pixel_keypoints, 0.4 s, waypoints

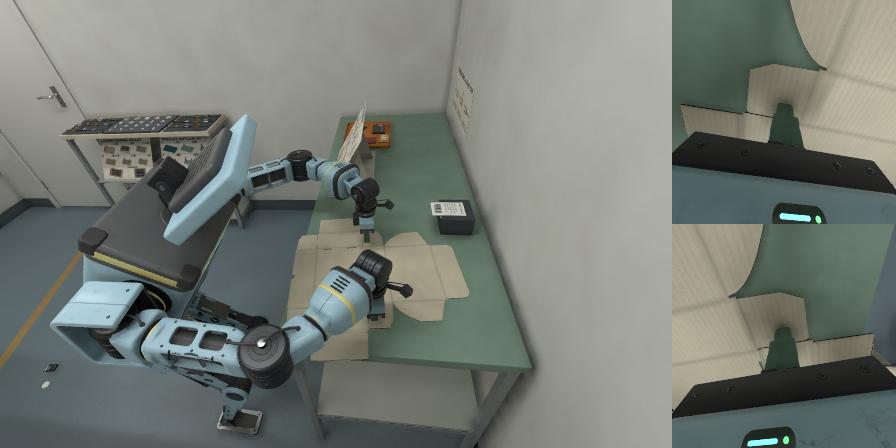R 109 262 900, 9 75 65, 0 65 -76, 0. L 111 53 1146, 8 76 64, -1 65 -76, 0. Base. Camera 802, -8 -76 -64

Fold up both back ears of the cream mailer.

R538601455538635462538649454 L529469503530512499528505506 B500500500
